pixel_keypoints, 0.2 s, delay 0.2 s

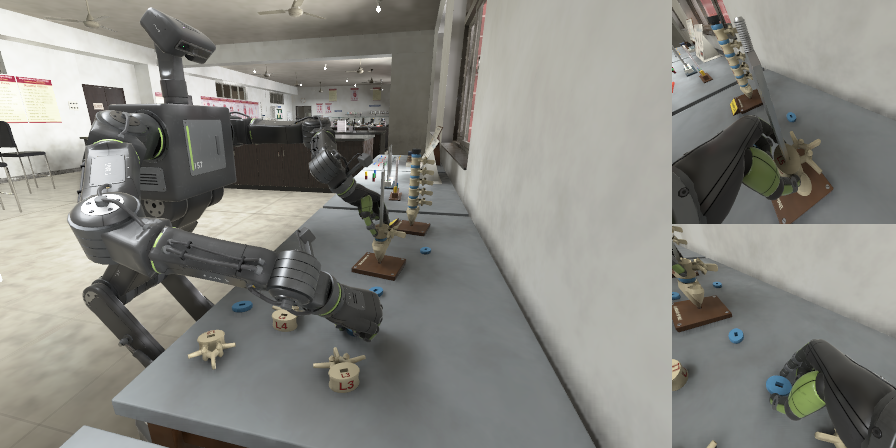R 37 193 609, -3 69 72, 99 -6 10, 17, tips 15 23 124, 15 66 126, 7 44 66, -10 41 60, -21 40 54. L 119 11 845, 36 93 3, -60 26 -75, 31, tips 15 -15 124, 15 -77 125, 6 -45 62, -10 -43 55, -22 -42 50. Base. Camera 391, -1 -95 -31

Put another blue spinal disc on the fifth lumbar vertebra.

R525524502516584505527584500t501506499i501494498m500500500r500501500l500500500 L526438500536506496548496504t500507500i500493500m500500502r500501502l500501502 B500500500
